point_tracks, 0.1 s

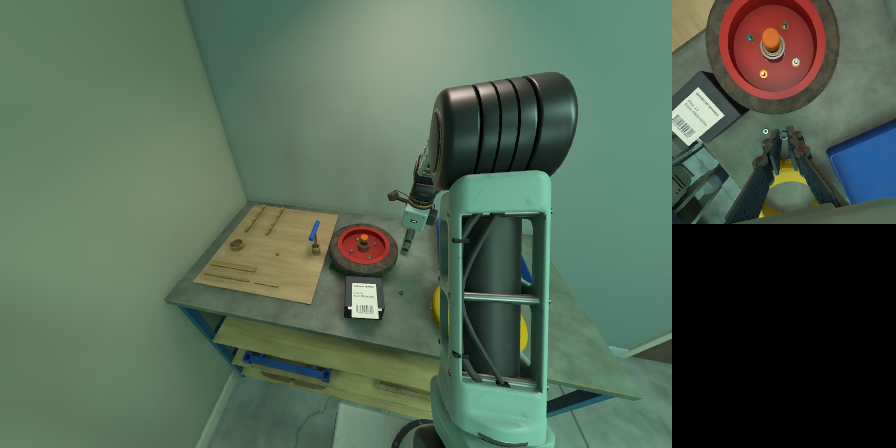R 227 78 727, 0 75 66, 46 -59 67, 12. Base. Camera 1593, 0 -76 -65
0: (413.6, 219.1, 0.648)
1: (403.8, 250.4, 0.717)
2: (406.2, 244.0, 0.738)
base: (0.000, 0.000, 0.000)

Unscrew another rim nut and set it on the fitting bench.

0: (422.8, 231.3, 0.646)
1: (411.4, 259.7, 0.721)
2: (415.4, 256.8, 0.730)
